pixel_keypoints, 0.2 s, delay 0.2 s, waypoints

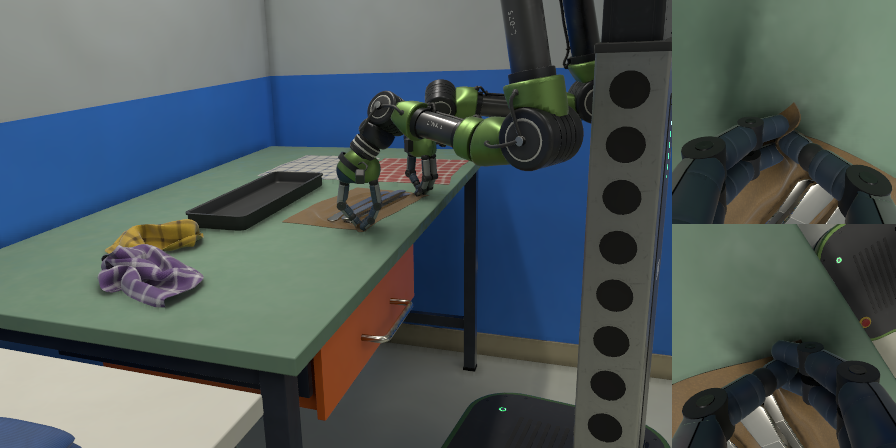R 210 -85 1623, 5 96 28, 58 20 -79, 0, tips 0 1 142, 12 0 145, -12 1 145. L 52 -5 1375, 5 96 29, -100 3 10, 0, tips 0 5 145, 12 -5 147, -12 -6 147. Base. Camera 1204, -5 -96 -28

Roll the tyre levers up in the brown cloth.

R581371500579443500585445499t500519487i500483490m500481489 L520407499516490500528490499t500475483i500522488m500522488 B500501500
